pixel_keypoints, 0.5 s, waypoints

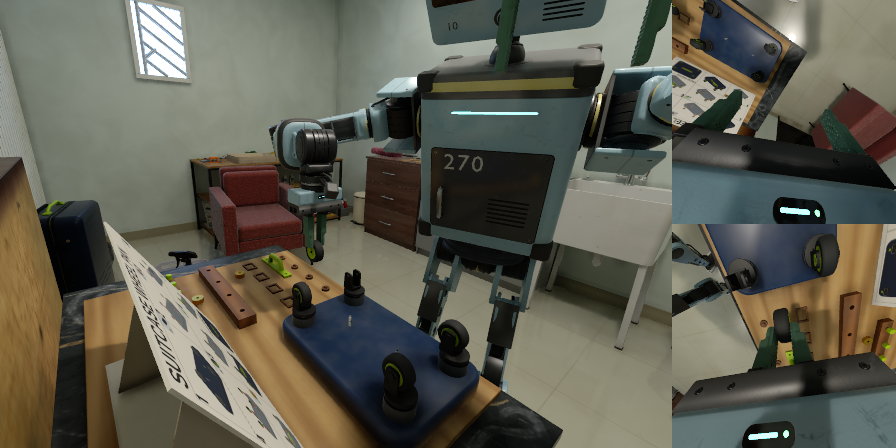R -48 38 705, -3 95 31, -79 17 -59, 19. L 244 -178 331, -3 95 31, 83 20 -52, 110. Base. Camera 439, 3 -95 -31

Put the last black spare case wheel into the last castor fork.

R519452478521529475511533483 L760094501809241500660256501 B500500500
